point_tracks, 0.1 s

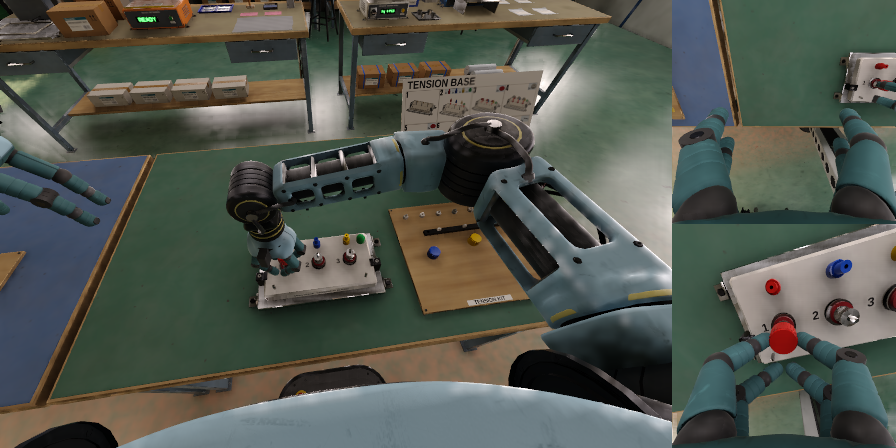R -117 86 521, 0 59 81, 99 8 -6, 21, tips 18 -19 131, 19 19 131, -19 9 128, -19 -9 128. L -400 -15 328, 0 58 81, 99 -11 8, 112, tips 19 66 131, 19 -66 131, -19 -66 131, -19 66 131. Base. Camera 569, 0 -58 -81
0: (268.3, 231.8, 0.423)
1: (271.2, 261.9, 0.522)
2: (290.1, 263.7, 0.520)
3: (0.018, -0.019, 0.131)
4: (0.019, 0.019, 0.131)
5: (-0.019, 0.009, 0.128)
6: (-0.019, -0.009, 0.128)
10: (-85.7, 133.3, 0.230)
11: (91.5, 206.7, 0.333)
12: (-14.3, 216.7, 0.323)
13: (0.019, 0.066, 0.131)
14: (0.019, -0.066, 0.131)
15: (-0.019, -0.066, 0.131)
16: (-0.019, 0.066, 0.131)
base: (0.000, 0.000, 0.000)

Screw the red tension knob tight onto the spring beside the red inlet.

0: (263.0, 229.7, 0.427)
1: (272.2, 256.9, 0.530)
2: (280.4, 264.0, 0.520)
3: (0.018, -0.010, 0.128)
4: (0.019, 0.009, 0.127)
5: (-0.019, 0.007, 0.127)
6: (-0.019, -0.007, 0.127)
10: (-84.8, 133.0, 0.231)
11: (91.9, 206.5, 0.333)
12: (-13.9, 216.4, 0.323)
